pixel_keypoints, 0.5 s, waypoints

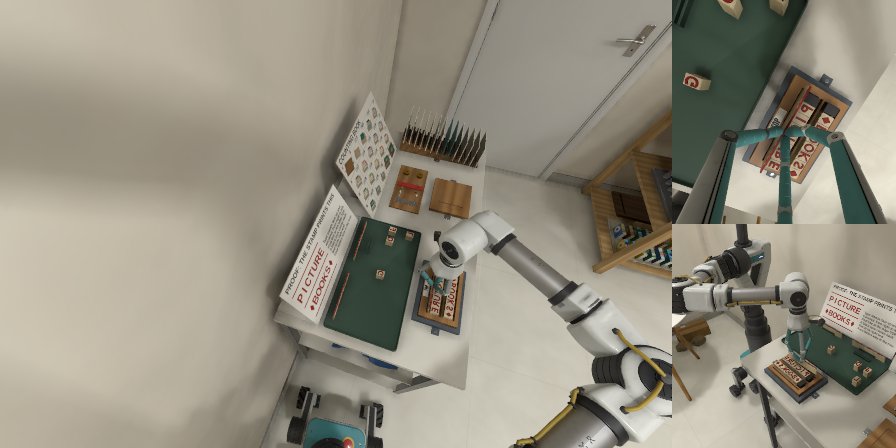R 309 187 900, 8 50 86, 93 26 -24, 3, tips 0 -8 200, 5 5 199, -6 5 199. Camera 935, -1 -54 -84

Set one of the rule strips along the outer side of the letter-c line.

R605568510593588508597590510t500507497i496496498m504496499
